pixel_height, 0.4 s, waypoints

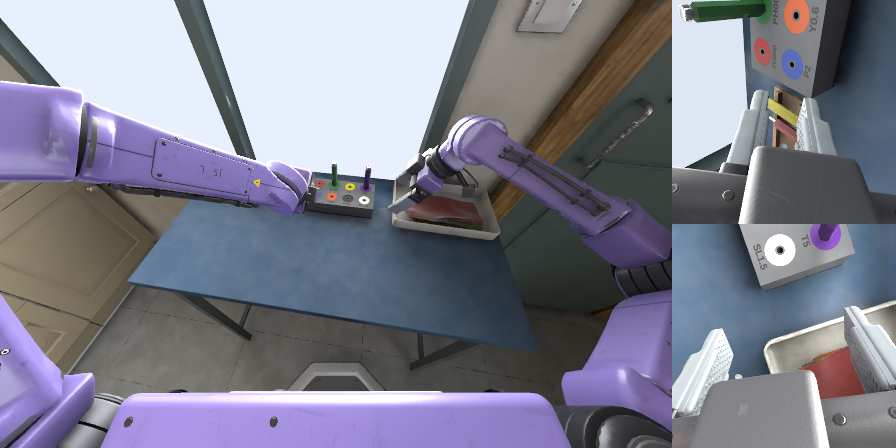R 163 409 420, -44 87 23, 32 -9 94, 93. L -77 409 429, 9 70 71, -23 71 -67, 26. Base. Head 0 52. Camera 518, 0 79 62, 100 0 0

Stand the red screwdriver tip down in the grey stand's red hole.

R398192109 L292193095510541539500 B500500500 E499501
